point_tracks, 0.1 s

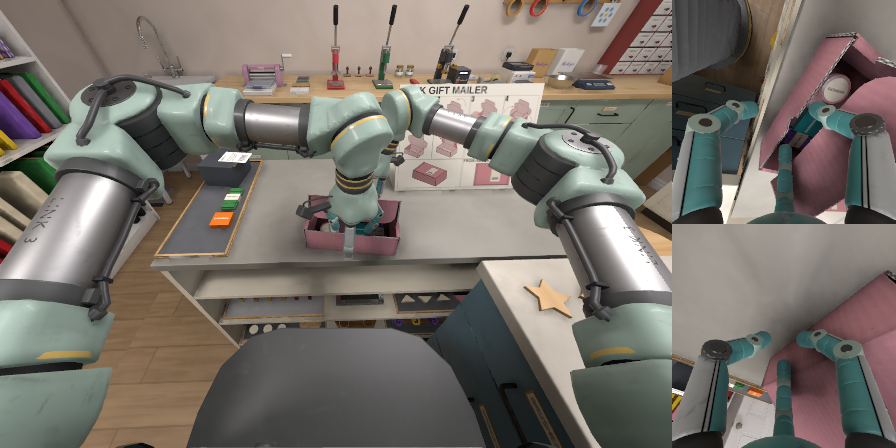R 54 -80 620, -35 64 68, -1 72 -69, 35, tips 0 -26 147, 22 13 147, -23 13 147. L 32 23 484, 2 61 79, -79 -48 38, 66, tips 0 40 147, 35 -21 147, -37 -19 147. Base. Head 0 45. Camera 1299, 0 -70 -71
0: (374.7, 157.4, 0.538)
1: (353.9, 187.9, 0.639)
2: (354.9, 200.6, 0.601)
3: (0.000, -0.026, 0.147)
4: (0.022, 0.013, 0.147)
5: (-0.023, 0.013, 0.147)
10: (352.2, 194.1, 0.389)
11: (334.2, 224.1, 0.501)
12: (366.7, 243.8, 0.468)
13: (0.000, 0.040, 0.147)
14: (0.035, -0.021, 0.147)
15: (-0.037, -0.019, 0.147)
base: (0.000, 0.000, 0.000)
head: (-0.001, 0.785)

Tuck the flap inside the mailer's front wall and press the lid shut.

0: (374.5, 157.8, 0.538)
1: (353.8, 188.0, 0.639)
2: (354.7, 201.1, 0.600)
3: (0.000, -0.025, 0.147)
4: (0.022, 0.016, 0.147)
5: (-0.022, 0.013, 0.146)
10: (352.2, 195.0, 0.393)
11: (334.0, 222.3, 0.507)
12: (366.8, 242.3, 0.476)
13: (0.000, 0.041, 0.147)
15: (-0.039, -0.019, 0.147)
